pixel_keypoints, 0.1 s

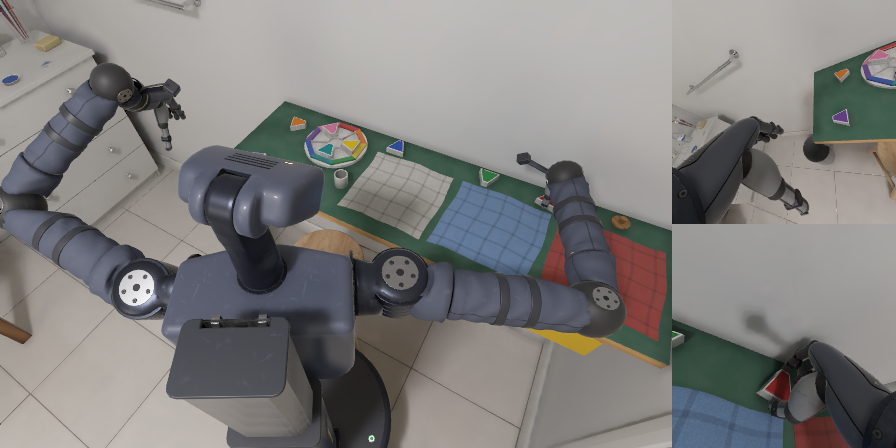R 587 -70 1012, 12 54 83, 72 -63 31, 27, tips 15 17 124, 16 75 125, 6 43 70, -9 40 62, -21 40 56. L -404 -235 925, 5 60 80, 1 80 -60, 96, tips 15 12 123, 21 -106 124, 4 -106 125, -13 -107 122, -28 -104 102. Base. Camera 1643, -5 -60 -80

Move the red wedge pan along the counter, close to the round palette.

R730417500709466502716455498t501514498i501486498m500500497r499500497l500500499 L318294500 B500500500
